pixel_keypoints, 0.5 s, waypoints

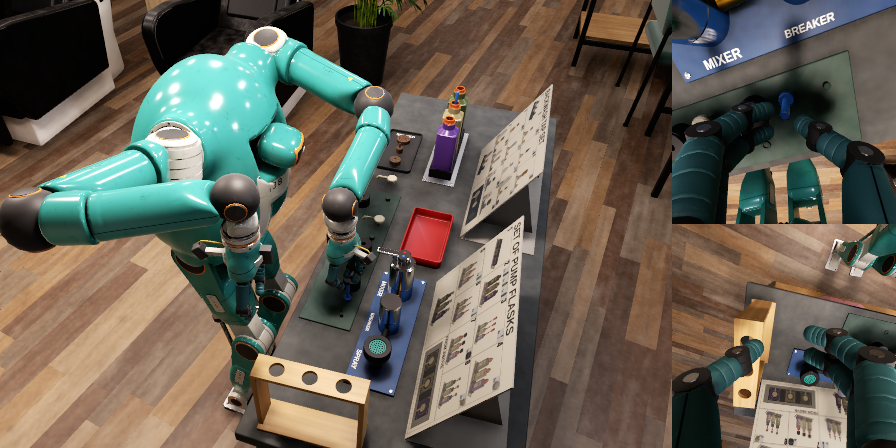R -149 133 988, -1 73 68, 5 -68 73, 36, tips 0 -27 145, 12 26 147, -12 26 147. L 23 130 1313, 6 72 69, -64 56 -52, 18, tips 0 18 145, 12 -17 147, -12 -17 146. Base. Camera 1866, 0 -73 -69

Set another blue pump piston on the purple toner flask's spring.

R407540500412629502417595498t500500500i500500500m500500500 L506532506505591507513580504t500495500i500506499m500504500 B500500500
